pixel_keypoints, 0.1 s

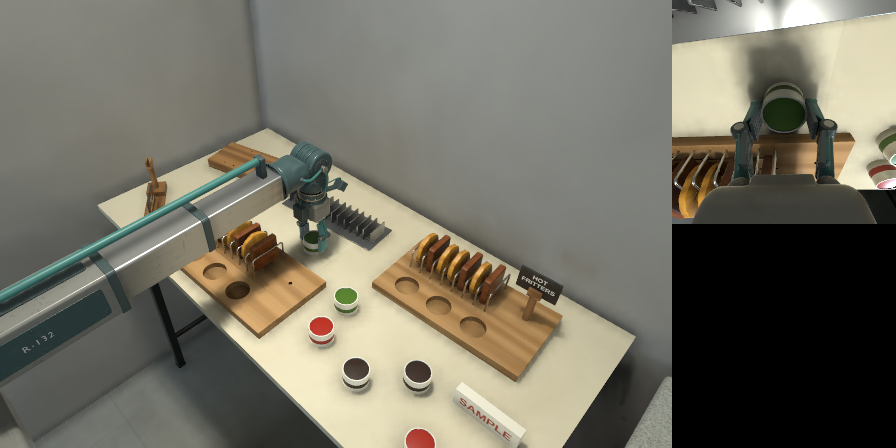R -55 38 1223, 0 76 65, 72 45 -52, 51. Base. Camera 1636, 0 -76 -65

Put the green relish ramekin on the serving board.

R475458494468508493486526496 B500500500
